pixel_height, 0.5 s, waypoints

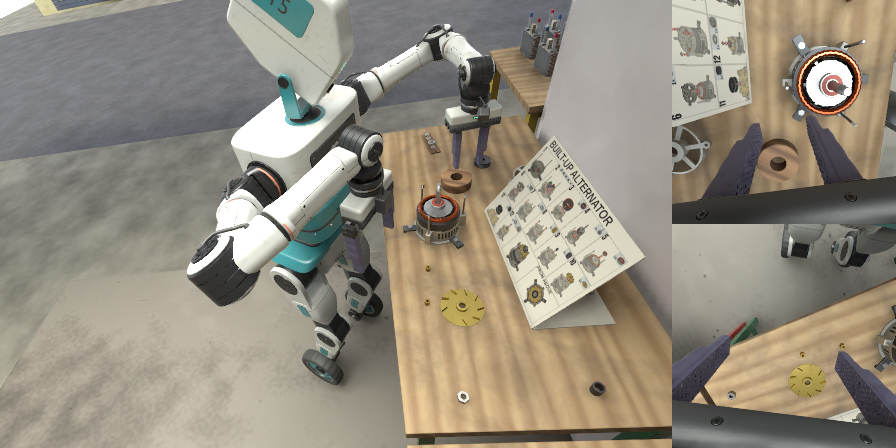R -15 610 525, 0 100 0, 53 0 85, 128. L 268 664 841, 0 100 -1, -99 -1 -11, 54. Base. Camera 887, -12 71 70, 99 16 0

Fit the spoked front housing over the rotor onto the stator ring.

R373243277 L517154161501494499516 B500500500
